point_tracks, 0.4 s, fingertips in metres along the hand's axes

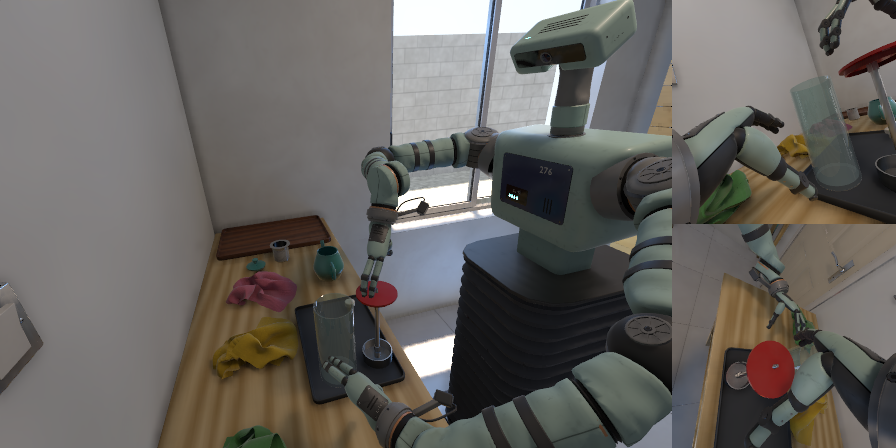R 97 110 658, 10 84 54, -43 52 -73, 81, tips 13 -29 91, 18 111 90, 3 111 91. L 28 287 562, -22 27 94, 77 63 0, 81, tips 13 10 103, 18 -89 104, 3 -90 105. Base. Camera 592, -6 -92 -39
0: (378.5, 228.2, 0.593)
1: (386.7, 259.7, 0.695)
2: (371.7, 289.9, 0.621)
3 thumb: (0.013, -0.029, 0.091)
4 index: (0.018, 0.111, 0.090)
5 middle: (0.003, 0.111, 0.091)
10: (371.9, 394.9, 0.449)
11: (371.0, 395.3, 0.562)
12: (329.1, 360.9, 0.562)
13 thumb: (0.013, 0.010, 0.103)
14 index: (0.018, -0.089, 0.104)
15 middle: (0.003, -0.090, 0.105)
base: (0.000, 0.000, 0.000)

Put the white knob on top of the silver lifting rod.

0: (376.7, 226.3, 0.600)
1: (384.8, 258.5, 0.701)
2: (370.1, 287.8, 0.626)
3 thumb: (0.013, -0.023, 0.096)
4 index: (0.018, 0.101, 0.098)
5 middle: (0.003, 0.102, 0.098)
10: (377.1, 392.4, 0.452)
11: (375.2, 393.3, 0.564)
12: (333.4, 359.0, 0.564)
15 middle: (0.003, -0.089, 0.105)
